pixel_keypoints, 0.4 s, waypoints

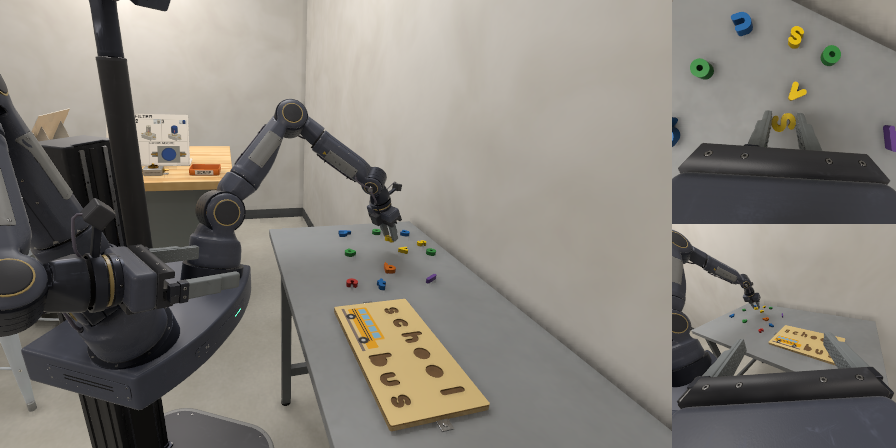R -186 61 546, 69 -5 72, 70 26 -66, 110. L 186 38 1277, 31 76 57, 58 32 -75, 33. Base. Camera 558, 5 -93 -36

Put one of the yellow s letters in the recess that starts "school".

R282580500353540500396584500 L542478459554526454553522438 B500500500
